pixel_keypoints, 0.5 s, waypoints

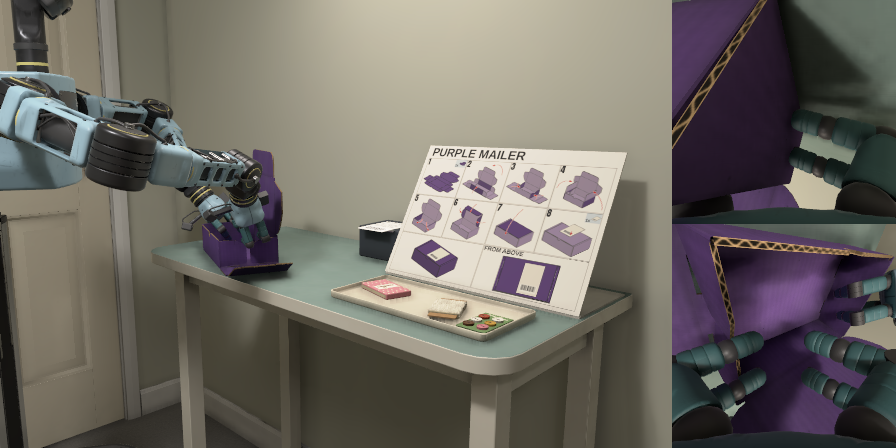R -201 22 1385, -4 59 81, -45 -73 51, 30, tips 19 -23 109, 19 23 109, -19 23 109, -19 -24 109. L -246 43 1539, 65 76 -1, -14 13 98, 8, tips 18 12 106, 19 -13 105, -19 -12 106, -19 12 104. Base. Camera 1126, 0 -98 -17

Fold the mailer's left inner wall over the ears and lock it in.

R409469501418530500408503502t500499500i500500500m500500501r500494503 L373476500405529504404528499t500505500i500496499m500496499r500504501
